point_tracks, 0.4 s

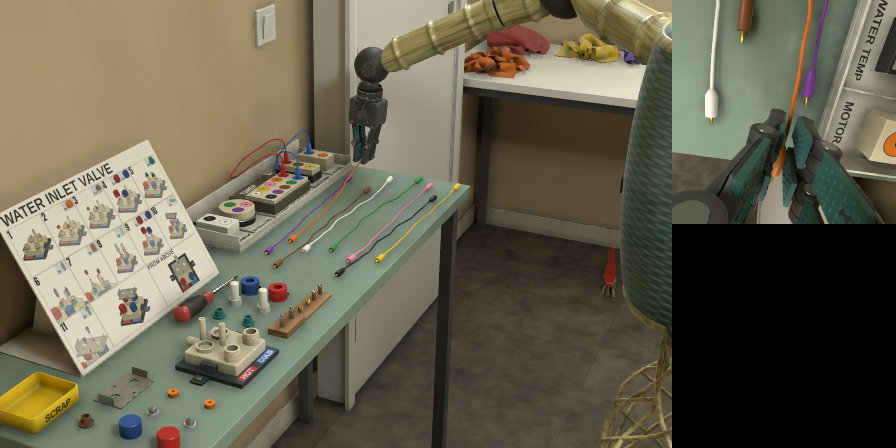R 70 -174 2452, -7 88 47, -86 -29 42, 10. Base. Camera 906, 0 -91 -41
0: (367.3, 107.7, 2.396)
1: (368.4, 154.5, 2.446)
2: (357.9, 151.3, 2.458)
base: (0.000, 0.000, 0.000)

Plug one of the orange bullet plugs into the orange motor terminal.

0: (369.7, 102.7, 2.370)
1: (358.9, 144.4, 2.440)
2: (354.2, 139.6, 2.451)
